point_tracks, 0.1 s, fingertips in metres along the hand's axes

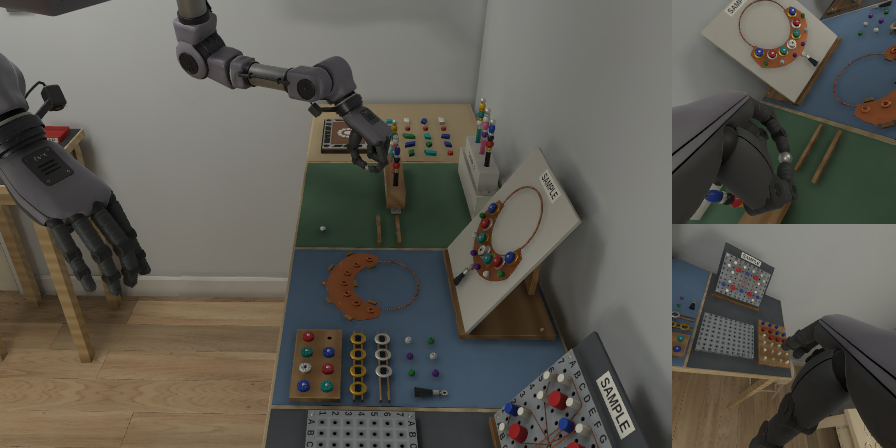R -270 35 684, 1 83 55, 87 26 -42, 96, tips 15 -12 123, 26 105 124, 5 106 125, -16 106 122, -40 102 103. L 75 -119 1346, 3 85 53, -84 -27 48, 2, tips 15 -33 108, 22 -56 109, 5 -44 67, -12 -41 59, -27 -39 53. Base. Camera 777, -1 -83 -55
0: (69.3, 159.5, 0.618)
1: (61.5, 239.9, 0.708)
2: (133.9, 269.2, 0.660)
3 thumb: (0.015, -0.012, 0.123)
4 index: (0.026, 0.105, 0.124)
5 middle: (0.005, 0.106, 0.125)
6 ring: (-0.016, 0.106, 0.122)
7 little: (-0.040, 0.102, 0.103)
10: (368.5, 119.0, 1.282)
11: (364.5, 168.5, 1.351)
12: (373.1, 170.7, 1.341)
13 thumb: (0.015, -0.033, 0.108)
14 index: (0.022, -0.056, 0.109)
15 middle: (0.005, -0.044, 0.067)
16 ring: (-0.012, -0.041, 0.059)
17 little: (-0.027, -0.039, 0.053)
base: (0.000, 0.000, 0.000)

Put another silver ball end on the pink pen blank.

10: (373.8, 107.4, 1.298)
11: (369.8, 157.3, 1.365)
12: (378.6, 158.3, 1.359)
13 thumb: (0.016, -0.036, 0.107)
14 index: (0.022, -0.054, 0.108)
16 ring: (-0.011, -0.041, 0.059)
